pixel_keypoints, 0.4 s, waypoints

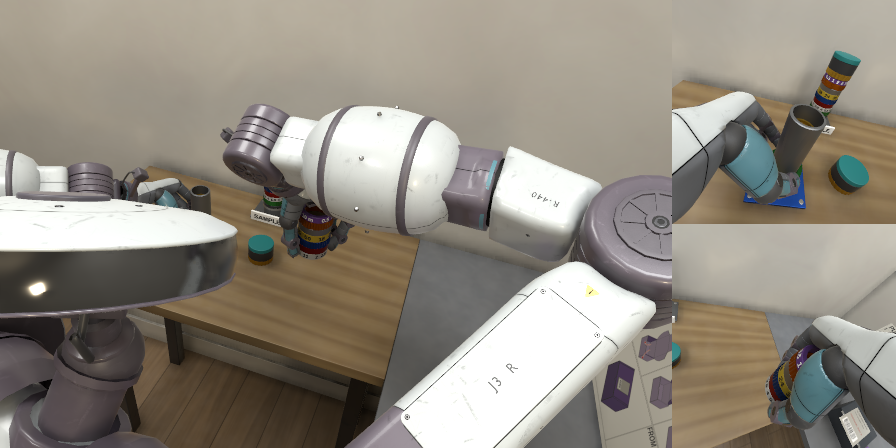R -40 28 860, -12 78 61, 81 -28 51, 47, tips 21 22 153, 29 89 154, 6 88 155. L -308 -2 1130, 62 64 46, 1 58 -82, 26, tips 24 -28 152, 22 -93 155, 8 -56 79. Camera 792, 12 -78 -61

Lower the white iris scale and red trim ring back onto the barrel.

R479433506460527509485514501t500518497i499490498m501492497 L323448502362508504366494499i500500500m500500500
